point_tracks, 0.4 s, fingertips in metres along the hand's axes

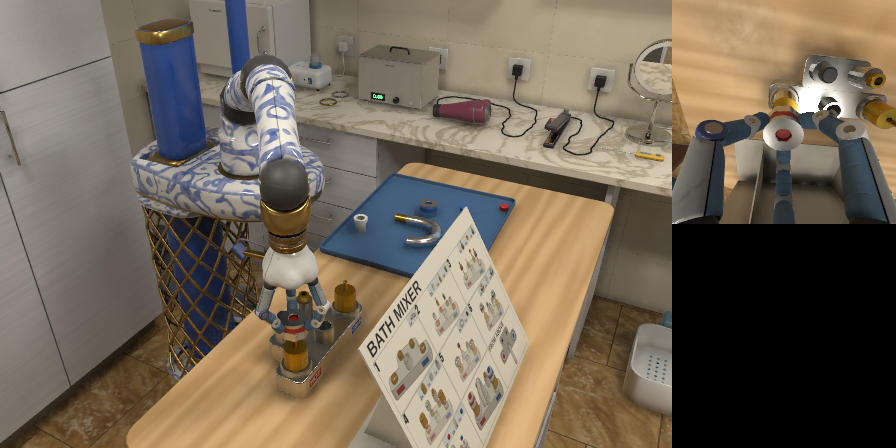R -71 157 1019, 2 85 52, 79 -33 51, 38, tips 0 -27 145, 23 13 145, -24 13 145. Base. Camera 810, -2 -86 -52
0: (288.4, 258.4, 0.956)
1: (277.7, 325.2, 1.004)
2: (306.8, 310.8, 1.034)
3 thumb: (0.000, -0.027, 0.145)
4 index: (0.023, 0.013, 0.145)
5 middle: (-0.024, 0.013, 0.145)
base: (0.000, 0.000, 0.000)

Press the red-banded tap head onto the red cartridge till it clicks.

0: (288.2, 260.1, 0.960)
1: (281.4, 324.7, 1.011)
2: (303.0, 314.0, 1.033)
3 thumb: (0.000, -0.007, 0.136)
4 index: (-0.003, -0.002, 0.130)
5 middle: (0.003, -0.002, 0.130)
